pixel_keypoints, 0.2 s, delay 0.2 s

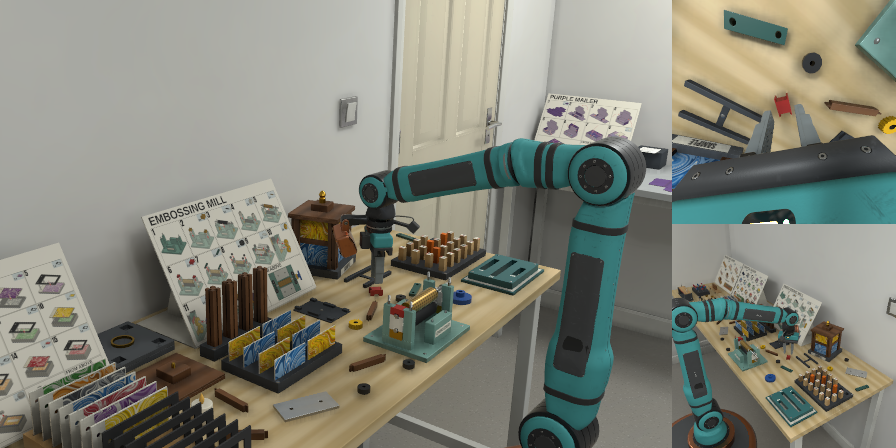R 102 129 1878, -3 95 31, 16 31 -94, 30. Base. Camera 756, 2 -95 -31

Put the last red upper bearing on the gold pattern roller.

R541511502538573502542584502 B500500500
